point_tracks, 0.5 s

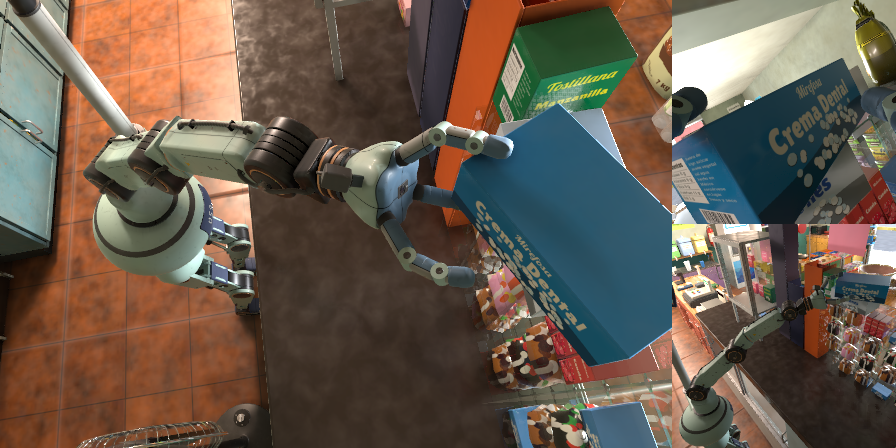R 141 -10 442, 81 28 -51, 7 83 56, 115, tips 0 -65 147, 57 33 147, -57 33 147. Camera 2121, -10 -36 -93
0: (375.9, 182.1, 0.504)
1: (494.9, 145.1, 0.404)
2: (479.2, 268.5, 0.480)
3: (0.000, -0.065, 0.147)
4: (0.057, 0.033, 0.147)
5: (-0.057, 0.033, 0.147)

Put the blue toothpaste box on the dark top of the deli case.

0: (376.6, 182.5, 0.504)
1: (493.6, 161.4, 0.413)
2: (481.3, 257.3, 0.471)
3: (0.000, -0.058, 0.147)
4: (0.041, 0.023, 0.147)
5: (-0.040, 0.023, 0.147)
